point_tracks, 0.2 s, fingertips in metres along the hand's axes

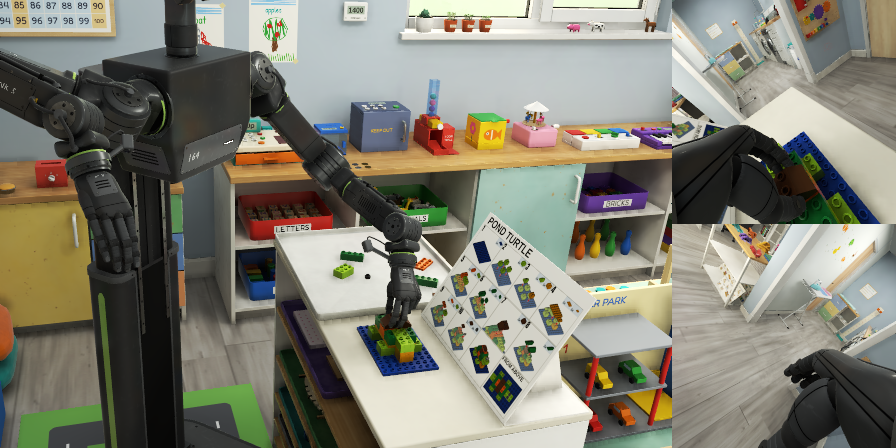R -325 38 1098, -5 91 40, 63 34 -70, 81, tips 13 -10 103, 18 89 104, 3 90 105, -11 90 102, -24 88 86. L 124 210 1636, -22 91 35, -25 -40 88, 26, tips 13 -19 105, 19 -58 106, 5 -58 105, -9 -36 47, -18 -35 42. Base. Camera 910, 5 -92 -40
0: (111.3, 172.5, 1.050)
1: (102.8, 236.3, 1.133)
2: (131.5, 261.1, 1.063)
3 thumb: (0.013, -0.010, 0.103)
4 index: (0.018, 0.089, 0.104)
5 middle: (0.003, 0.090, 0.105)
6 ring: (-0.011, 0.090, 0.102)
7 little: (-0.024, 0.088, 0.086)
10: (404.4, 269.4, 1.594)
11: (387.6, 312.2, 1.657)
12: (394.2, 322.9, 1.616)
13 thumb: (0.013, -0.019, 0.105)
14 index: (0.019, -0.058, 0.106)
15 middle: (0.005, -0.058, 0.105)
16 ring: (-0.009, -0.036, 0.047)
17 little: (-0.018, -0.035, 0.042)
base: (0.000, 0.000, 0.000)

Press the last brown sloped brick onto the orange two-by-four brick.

0: (111.5, 172.5, 1.050)
1: (102.9, 236.3, 1.133)
2: (131.6, 261.1, 1.063)
10: (403.9, 272.6, 1.598)
11: (388.0, 316.8, 1.654)
12: (392.5, 324.1, 1.626)
13 thumb: (0.014, -0.039, 0.099)
14 index: (0.019, -0.049, 0.103)
15 middle: (0.005, -0.050, 0.103)
16 ring: (-0.009, -0.036, 0.048)
17 little: (-0.018, -0.034, 0.043)
